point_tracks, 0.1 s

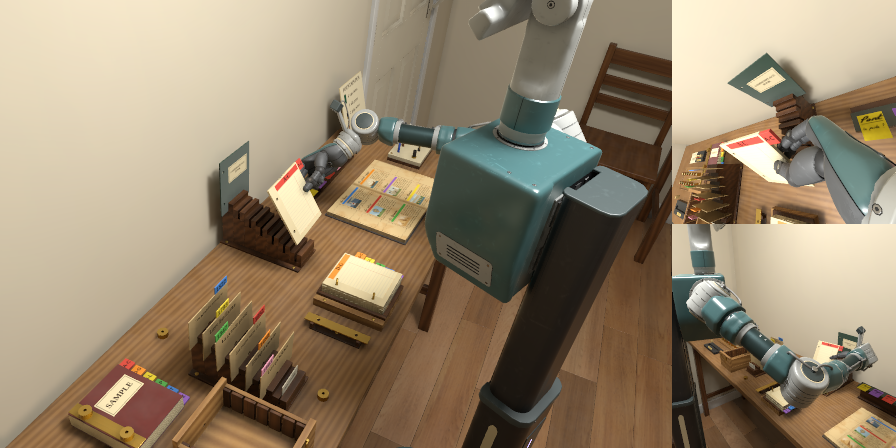R -77 -87 1386, -30 78 -54, -82 9 57, 0, tips 15 38 124, 24 54 125, 7 54 125, -10 41 57, -22 41 51. Base. Camera 955, 9 -79 -60
0: (318.6, 150.5, 1.452)
1: (306.2, 186.1, 1.381)
2: (299.5, 187.1, 1.392)
3: (0.015, 0.038, 0.124)
4: (0.024, 0.054, 0.125)
5: (0.007, 0.054, 0.125)
6: (-0.010, 0.041, 0.057)
7: (-0.022, 0.041, 0.051)
base: (0.000, 0.000, 0.000)

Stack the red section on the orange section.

0: (322.1, 152.5, 1.448)
1: (311.6, 187.3, 1.373)
2: (305.6, 189.5, 1.385)
3: (0.017, 0.051, 0.120)
4: (0.022, 0.049, 0.123)
5: (0.006, 0.048, 0.122)
6: (-0.010, 0.043, 0.056)
7: (-0.021, 0.041, 0.052)
